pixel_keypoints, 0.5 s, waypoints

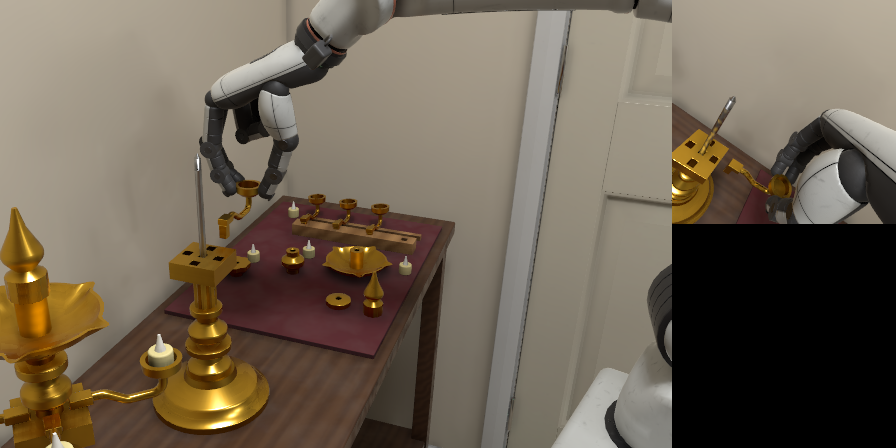R -113 -55 949, -6 89 45, -94 -21 27, 25, tips 21 43 176, 33 89 178, 8 90 178, -14 61 80, -31 60 72. Base. Camera 1345, 2 -91 -42

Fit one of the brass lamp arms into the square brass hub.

R402298478412439481390432477t503530490i498487496m500486494r500500500l501499500 B500500500
